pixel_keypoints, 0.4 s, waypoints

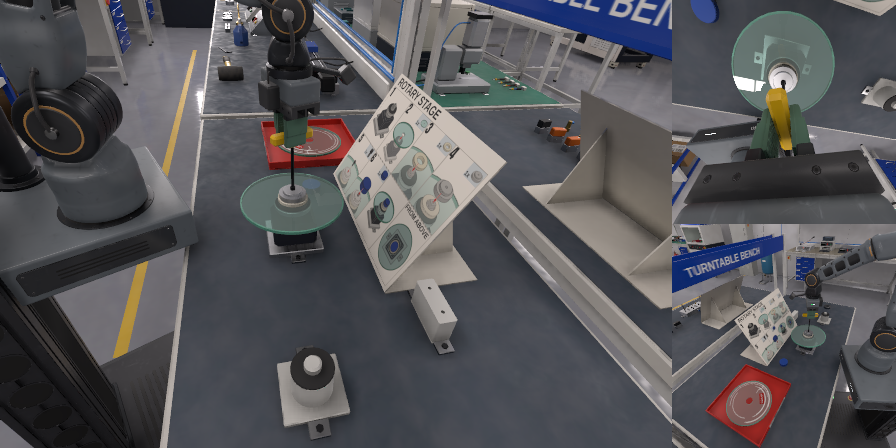R -78 -152 622, -6 78 62, 60 53 -61, 17. Base. Camera 511, 6 -78 -63

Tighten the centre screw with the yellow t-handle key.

R452258504456364498452371509 B500500500
